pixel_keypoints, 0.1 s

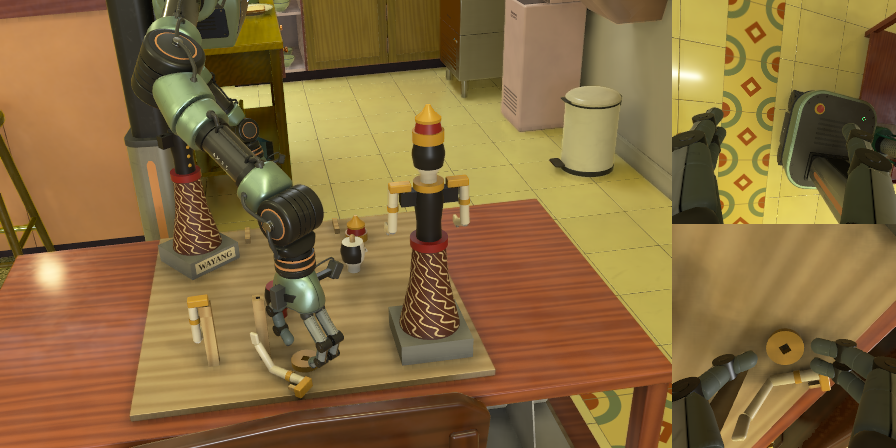R -49 195 1181, 6 89 46, 69 30 -66, 54, tips 0 -36 133, 12 35 134, -12 35 135. L -182 -60 2280, 35 88 32, 17 28 -95, 126, tips 0 75 145, 12 -74 147, -12 -74 147. Base. Camera 1571, -6 -88 -46

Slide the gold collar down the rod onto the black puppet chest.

R462601506452684507485715504t500500499i500500500m500501500 L422414500
